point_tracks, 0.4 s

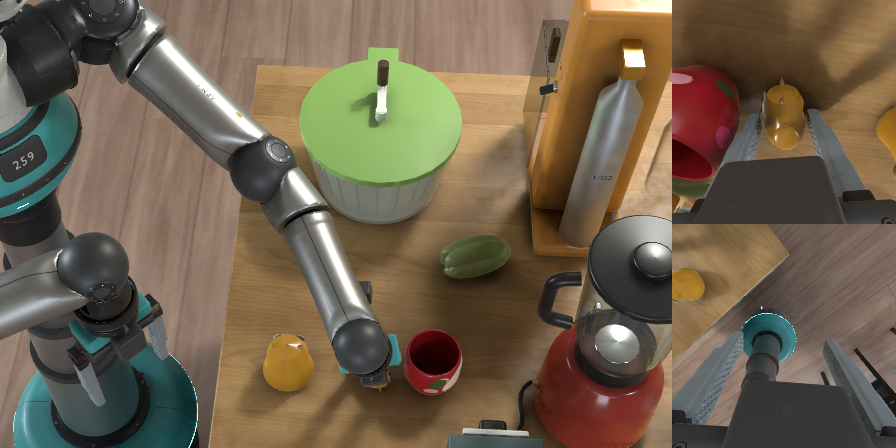R -244 174 1266, 0 58 82, -74 55 -39, 80. L 59 201 1564, 12 21 97, -98 18 9, 46. Camera 1418, 0 -58 -82
0: (110.9, 319.8, 1.168)
1: (162.1, 346.0, 1.285)
2: (92.7, 396.8, 1.247)
10: (368.0, 353.5, 1.448)
11: (353.6, 365.2, 1.567)
12: (398.0, 357.5, 1.561)

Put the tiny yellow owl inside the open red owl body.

0: (110.8, 319.8, 1.168)
1: (162.0, 346.1, 1.285)
2: (92.6, 396.9, 1.247)
10: (368.0, 353.5, 1.448)
11: (356.2, 364.8, 1.567)
12: (395.5, 358.0, 1.562)
